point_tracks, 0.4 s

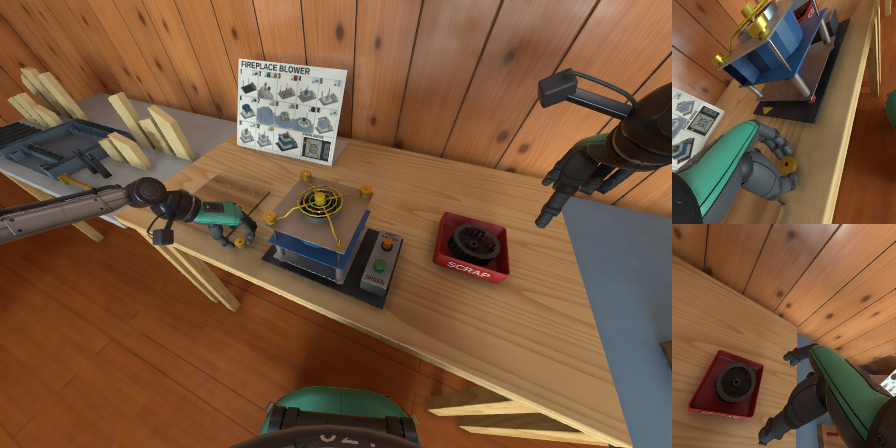R 350 -41 367, 1 66 75, 63 -59 51, 96, tips 15 -12 123, 23 106 124, 6 106 126, -10 40 66, -22 39 60. L -250 44 580, 1 65 76, -90 34 -27, 27, tips 15 -25 125, 24 -67 126, 6 -68 126, -10 -40 66, -21 -39 60. Base. Head 4 41. Camera 481, -1 -66 -75
0: (617.2, 126.3, 0.277)
1: (543.3, 218.9, 0.338)
2: (553.3, 180.8, 0.397)
3: (0.015, -0.012, 0.123)
4: (0.023, 0.106, 0.124)
5: (0.006, 0.106, 0.126)
6: (-0.010, 0.040, 0.066)
7: (-0.022, 0.039, 0.060)
10: (219.9, 207.8, 0.489)
11: (229.1, 243.5, 0.574)
12: (247.8, 236.9, 0.587)
13: (0.015, -0.025, 0.125)
14: (0.024, -0.067, 0.126)
15: (0.006, -0.068, 0.126)
16: (-0.010, -0.040, 0.066)
17: (-0.021, -0.039, 0.060)
base: (0.000, 0.000, 0.000)
head: (0.070, 0.717)

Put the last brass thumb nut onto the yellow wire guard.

0: (617.2, 126.1, 0.277)
1: (543.3, 218.7, 0.338)
2: (553.3, 180.6, 0.397)
5: (0.006, 0.107, 0.125)
7: (-0.021, 0.039, 0.060)
10: (219.8, 207.8, 0.489)
11: (233.3, 241.9, 0.577)
12: (243.6, 238.3, 0.584)
13: (0.015, -0.029, 0.124)
14: (0.024, -0.062, 0.125)
15: (0.006, -0.064, 0.125)
16: (-0.010, -0.040, 0.065)
